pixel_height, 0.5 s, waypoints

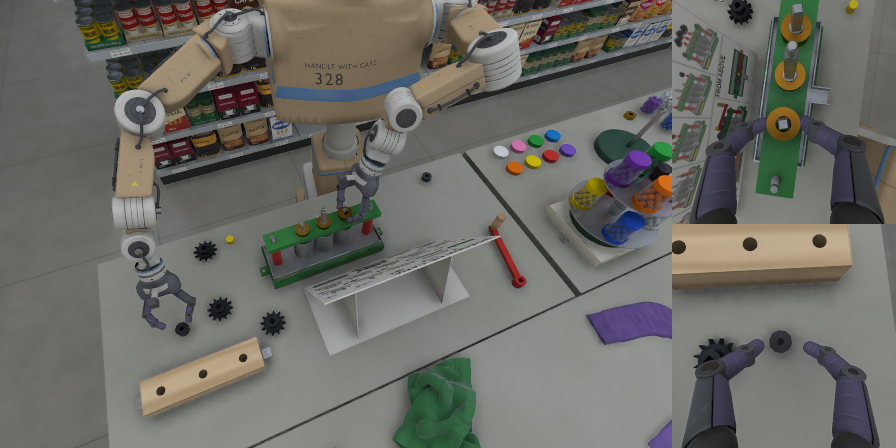R -371 887 277, 13 88 -45, -96 0 -29, 45, tips 0 -31 146, 0 31 147. L 51 770 535, -34 91 -22, -54 0 84, 32, tips 0 24 146, 0 -25 146. Base. Camera 944, 3 84 54, 100 -3 0

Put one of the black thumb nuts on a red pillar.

R176323047500499500501t500500500i500500500 L344212168500500500485t500489497i500515496 B500500500
